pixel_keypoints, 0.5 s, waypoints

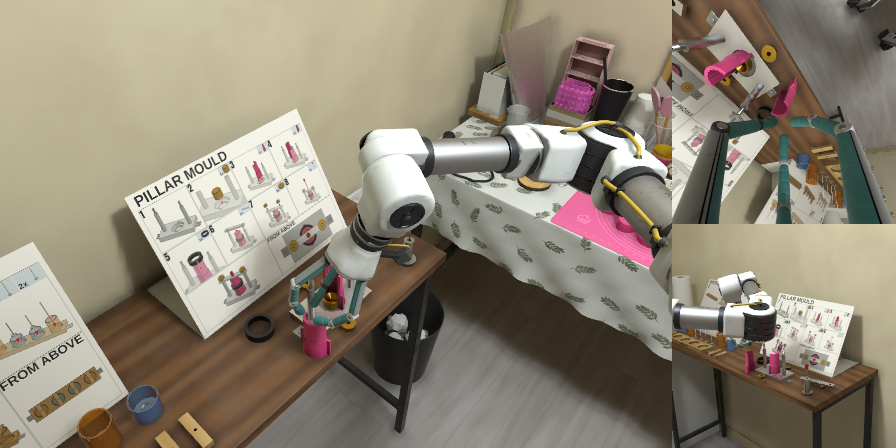R -41 144 853, -42 63 66, -27 60 -75, 22, tips 0 -17 200, 15 9 199, -15 8 199. Base. Camera 798, 0 -76 -65

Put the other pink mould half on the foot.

R505596538480638534473666535t500500500i500500500m500500500 B500500500
